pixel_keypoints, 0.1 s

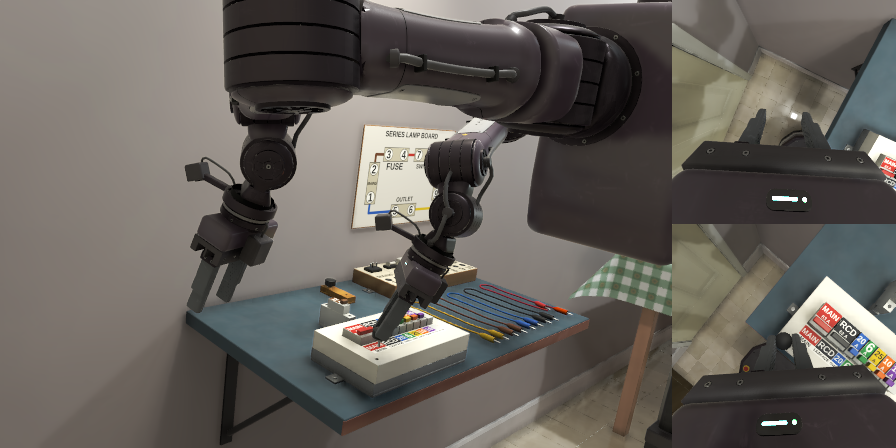R 75 161 906, -50 84 21, 4 -22 97, 22. L -167 97 782, -40 86 32, 45 -11 89, 51. Base. Camera 458, 12 -97 -22

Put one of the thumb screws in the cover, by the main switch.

R586570503546670509545658498 L407491500
